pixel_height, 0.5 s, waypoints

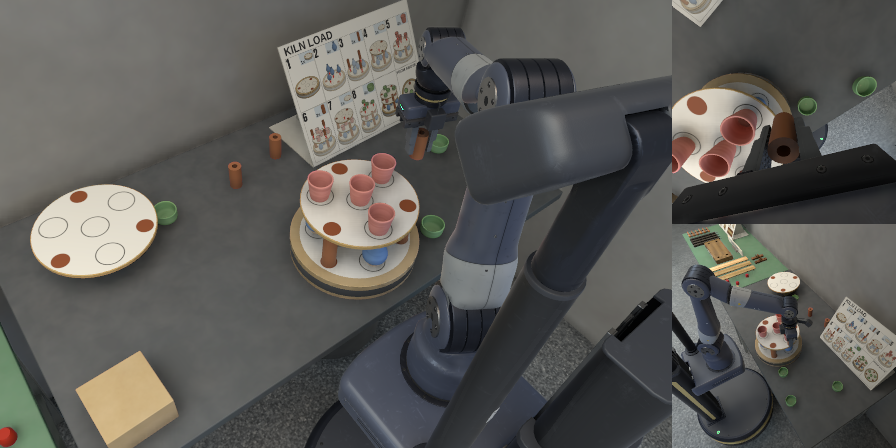R 223 745 866, 0 100 0, 95 0 31, 29. Base. Camera 974, 5 75 65, 100 -7 0

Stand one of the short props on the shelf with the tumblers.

R413182214499500500494 B500500500
